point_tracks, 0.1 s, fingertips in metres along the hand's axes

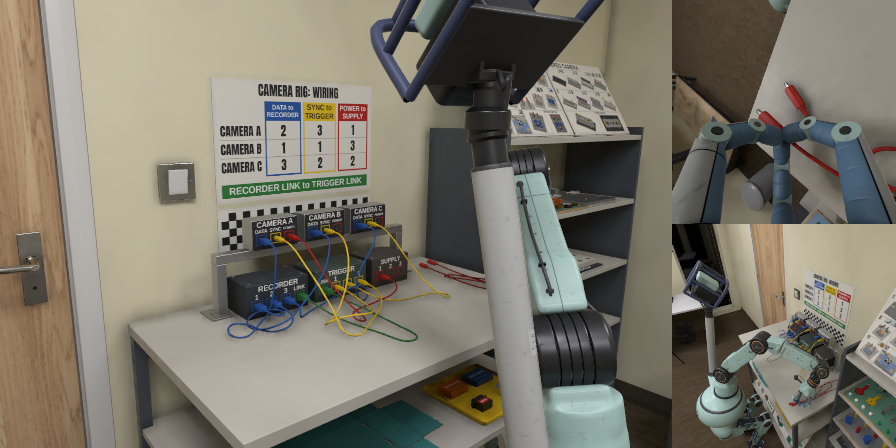R 520 154 1306, 28 91 -31, -42 41 81, 2, tips 0 -9 130, 8 2 133, -9 2 133. Base. Camera 1296, 0 -98 -20
0: (518.3, 239.8, 1.343)
1: (539.9, 281.2, 1.297)
2: (533.6, 283.9, 1.315)
3 thumb: (0.000, -0.009, 0.130)
4 index: (0.008, 0.002, 0.133)
5 middle: (-0.009, 0.002, 0.133)
base: (0.000, 0.000, 0.000)

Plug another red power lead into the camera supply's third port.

0: (518.4, 237.6, 1.342)
1: (539.8, 279.1, 1.297)
2: (534.0, 281.5, 1.313)
4 index: (0.002, 0.001, 0.129)
5 middle: (-0.001, 0.001, 0.129)
